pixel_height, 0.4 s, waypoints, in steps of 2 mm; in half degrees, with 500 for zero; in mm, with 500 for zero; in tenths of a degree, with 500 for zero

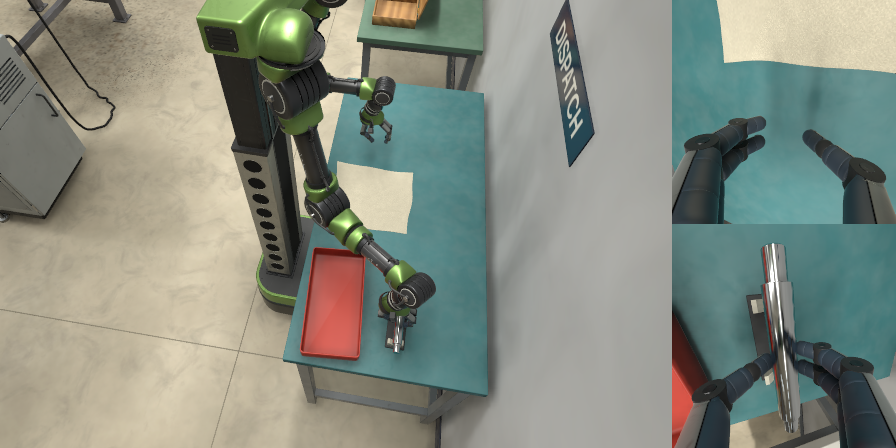R 196 1269 441, 24 97 -4, 96 -24 -17, 22, tips 0 -19 144, 12 20 146, -12 20 146. L 171 1255 1164, 31 95 -6, -93 31 19, 40, tips 0 29 146, 12 -28 147, -12 -28 147. Base. Camera 2192, 0 85 52, 100 0 0

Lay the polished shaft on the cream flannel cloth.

R384271470497500483485t500523490i500482493m500482493 L378137469500500500500t500500500i500500500m500500500 B500500500
